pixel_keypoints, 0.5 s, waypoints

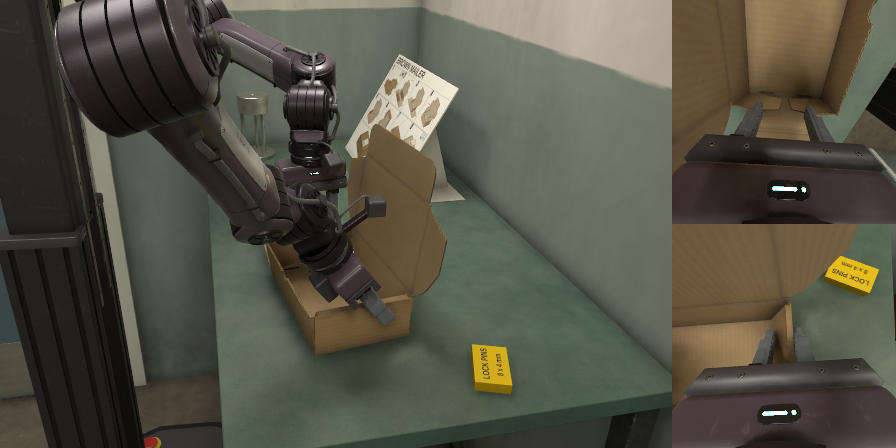R 63 121 871, 55 64 53, 35 41 -85, 26. L -42 5 1048, 0 90 43, -94 15 -31, 59. Base. Camera 532, 1 -90 -43

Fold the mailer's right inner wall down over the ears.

R495567500542627495552646506 L472410505450513504496502506 B500500500
